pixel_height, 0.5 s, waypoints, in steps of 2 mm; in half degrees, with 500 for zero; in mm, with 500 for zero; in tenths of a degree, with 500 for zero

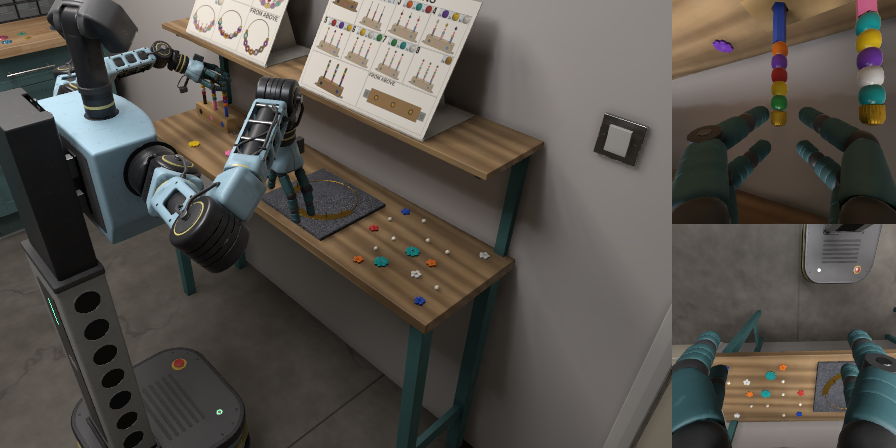R -103 635 969, -1 100 0, -66 0 75, 112, tips 19 -66 131, 19 66 131, -19 66 131, -19 -66 131. L -371 735 1839, 84 49 23, -26 0 96, 26, tips 18 21 131, 19 -21 131, -19 -21 131, -19 20 131. Base. Camera 1706, 0 58 81, 100 -1 0

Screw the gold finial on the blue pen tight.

R282199536500500500500m500500500r500500500 L222081486501425499501t500501500m500500500r500499500 B500500500
